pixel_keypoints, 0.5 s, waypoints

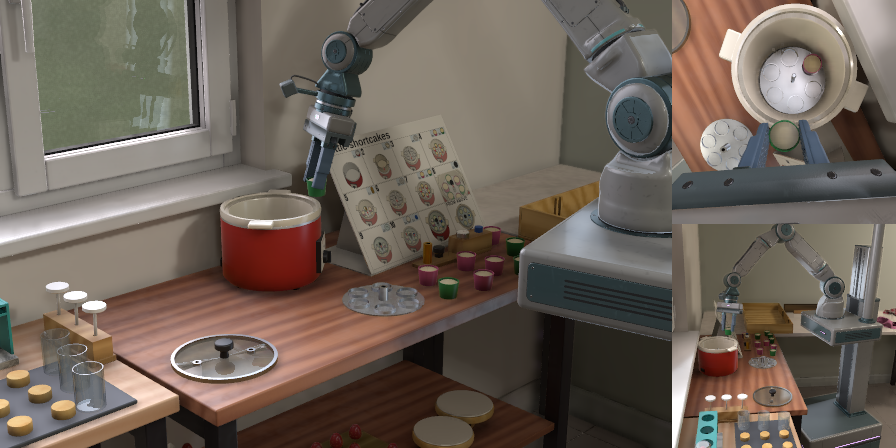R -37 -79 1819, -25 95 20, -35 -28 89, 34. Base. Camera 1343, -1 -95 -31

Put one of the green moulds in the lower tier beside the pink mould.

R423340488411446488402436485 B500500500
